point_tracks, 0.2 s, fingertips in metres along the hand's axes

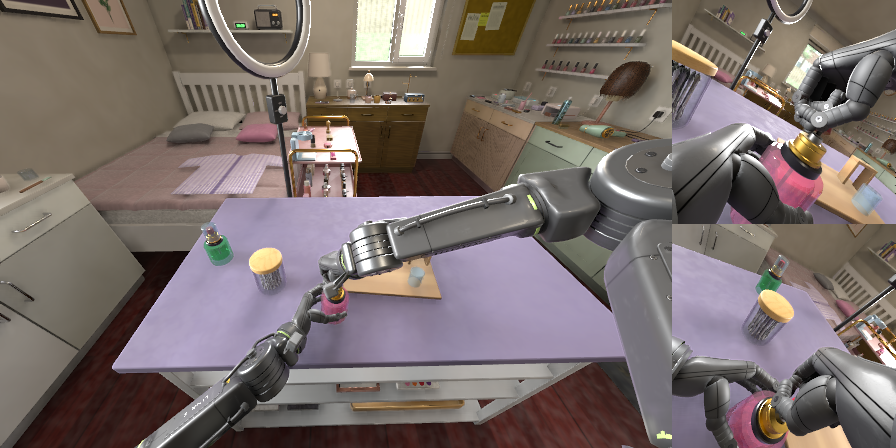R -10 140 494, -1 82 58, -58 -48 66, 0, tips 22 49 83, 17 38 91, 5 38 53, -8 33 52, -17 33 47. L 3 180 529, 91 -4 42, 33 67 -66, 56, tips 12 -4 104, 17 -72 105, 3 -73 105, -11 -73 102, -24 -71 91. Base. Camera 520, 0 -78 -62
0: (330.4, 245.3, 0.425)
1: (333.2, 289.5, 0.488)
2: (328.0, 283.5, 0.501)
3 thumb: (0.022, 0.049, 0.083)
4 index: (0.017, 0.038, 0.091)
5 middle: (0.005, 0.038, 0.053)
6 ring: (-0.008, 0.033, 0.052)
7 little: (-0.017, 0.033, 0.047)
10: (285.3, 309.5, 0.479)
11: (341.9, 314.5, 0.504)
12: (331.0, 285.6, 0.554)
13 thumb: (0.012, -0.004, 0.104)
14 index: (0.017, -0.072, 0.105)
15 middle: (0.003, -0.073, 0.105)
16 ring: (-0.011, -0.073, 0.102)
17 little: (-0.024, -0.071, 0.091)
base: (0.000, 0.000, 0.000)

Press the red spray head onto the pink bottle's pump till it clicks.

0: (331.0, 245.4, 0.424)
1: (333.5, 289.7, 0.487)
2: (328.3, 283.7, 0.500)
3 thumb: (0.019, 0.057, 0.077)
4 index: (0.022, 0.019, 0.070)
5 middle: (0.005, 0.037, 0.053)
6 ring: (-0.008, 0.033, 0.050)
7 little: (-0.017, 0.033, 0.045)
10: (284.3, 308.9, 0.479)
11: (339.7, 310.9, 0.509)
12: (331.1, 287.8, 0.549)
13 thumb: (0.016, -0.041, 0.097)
14 index: (0.018, -0.055, 0.104)
15 middle: (0.003, -0.065, 0.104)
16 ring: (-0.010, -0.069, 0.102)
17 little: (-0.024, -0.069, 0.092)
